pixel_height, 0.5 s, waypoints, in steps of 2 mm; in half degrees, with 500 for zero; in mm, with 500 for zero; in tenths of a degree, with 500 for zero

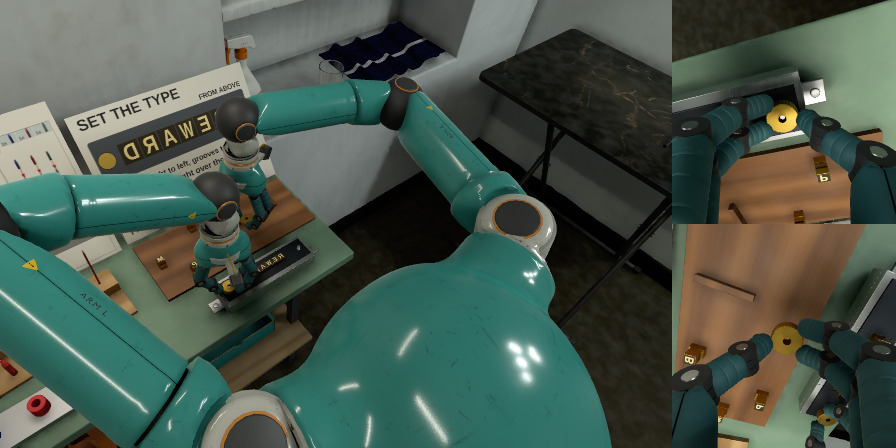R -109 702 599, 0 100 0, 90 0 -44, 18, tips 0 -17 146, 12 19 147, -12 16 146. L -123 729 457, 0 100 1, -92 1 -39, 17, tips 0 18 146, 12 -16 147, -12 -16 147. Base. Camera 1540, 8 76 64, 99 -10 0

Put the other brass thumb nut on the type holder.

R291233415500413499485t500506498i500495498m500497499 L227283405500500500485t500495499i500505499m500504499 B500500500
